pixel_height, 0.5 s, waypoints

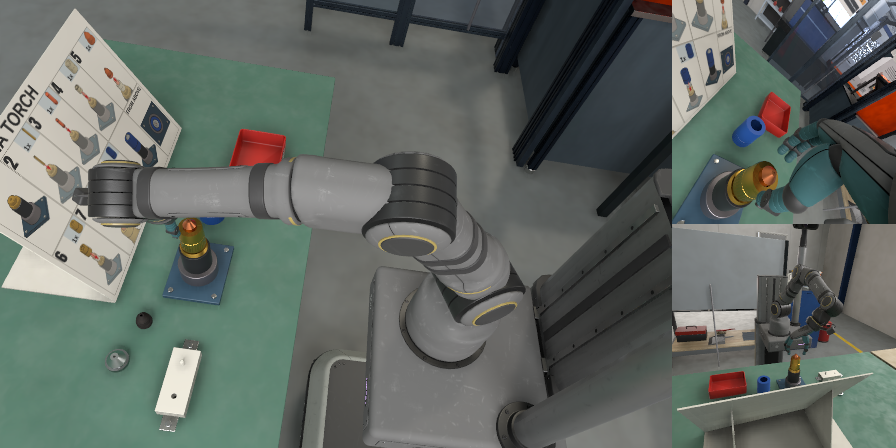R -152 639 431, 0 100 0, 40 0 92, 46, tips 12 10 105, 18 69 106, 4 69 106. Base. Camera 815, 10 82 56, 99 -12 0

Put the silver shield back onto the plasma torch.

R143243151500419500502t501499500i500501500m500501500 B500500500
